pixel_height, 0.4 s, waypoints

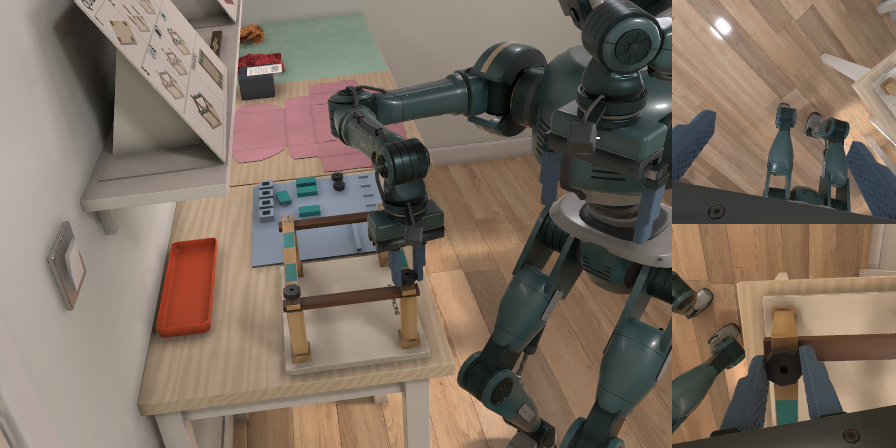R 61 677 873, 0 100 0, -96 0 -29, 27. L 266 442 667, 0 100 0, -65 0 76, 110. Base. Camera 840, -4 55 84, 100 8 0

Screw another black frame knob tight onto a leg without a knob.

R406274163500573500473 L593211398 B500500500
